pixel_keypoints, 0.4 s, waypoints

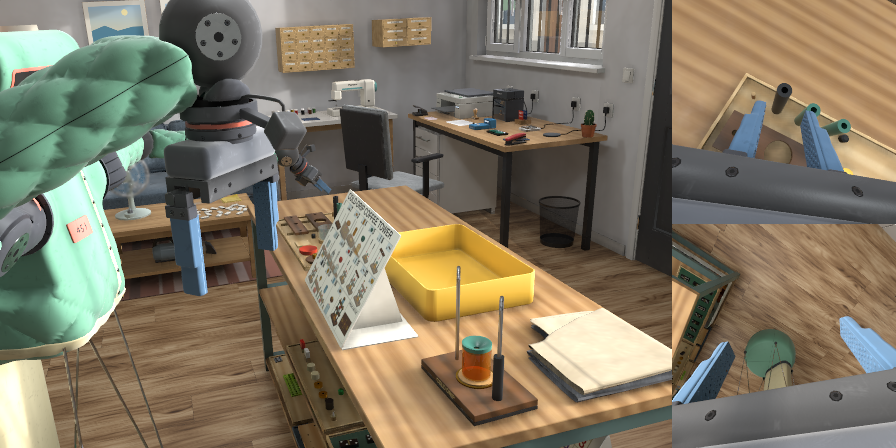R -100 33 609, 4 95 32, -45 30 -84, 110. L -45 -130 2277, 62 54 57, 54 24 -81, 38. Base. Camera 742, -5 -95 -32

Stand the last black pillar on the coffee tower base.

R385368499433517500355587500 L467421502491451504485447500 B500500500
